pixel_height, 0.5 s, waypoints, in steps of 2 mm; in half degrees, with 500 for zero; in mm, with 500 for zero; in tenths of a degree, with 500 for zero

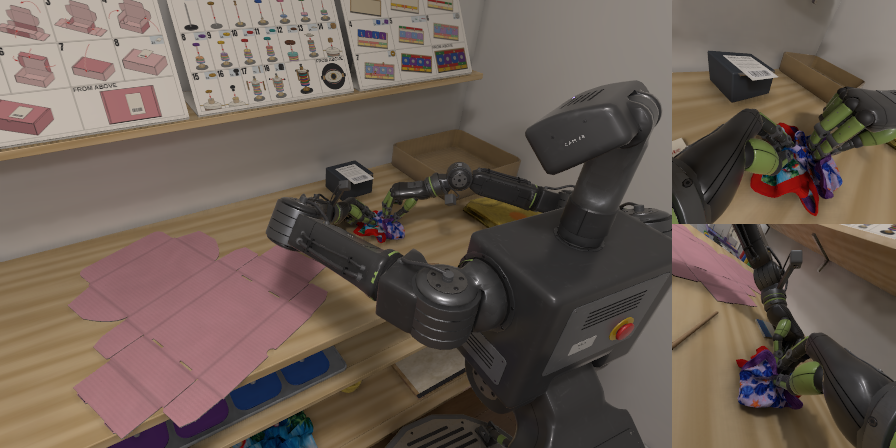R 172 669 1007, -37 93 5, -92 -37 14, 0, tips 16 39 126, 24 53 126, 8 52 127, -10 43 56, -22 42 51. L 122 691 1022, 82 57 2, 3 0 -100, 0, tips 16 -42 123, 24 -52 126, 6 -49 123, -9 -38 58, -20 -38 55. Base. Camera 1466, 1 57 82, 100 -2 0

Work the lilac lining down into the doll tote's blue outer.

R385222387502498509500t502532486i496486494m497483490r500500500l500500500 L371220387500500499501t505461476i493522488m499516490r500500500l501501500 B500500500
